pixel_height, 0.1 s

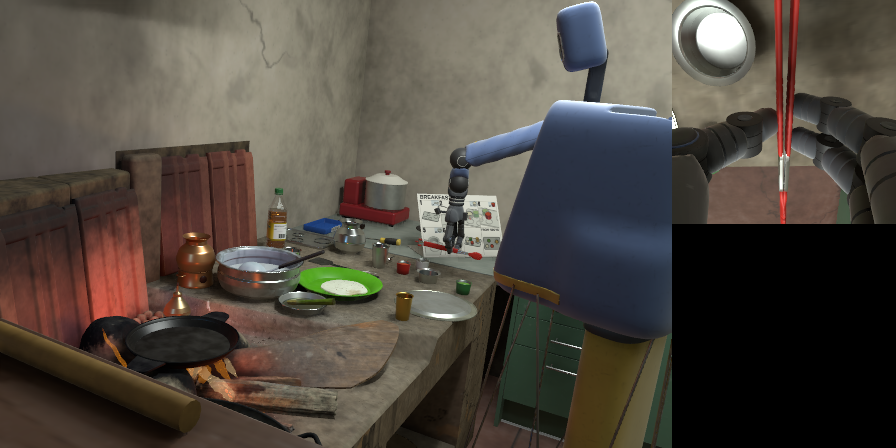R 514 615 2322, 2 100 -1, 54 0 84, 5, tips 0 -14 175, 15 13 176, -15 14 176. Base. Camera 748, 2 23 97, 100 -8 0

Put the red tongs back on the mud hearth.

R450247133500500500495t500517492i500484492m500487494 B509465501
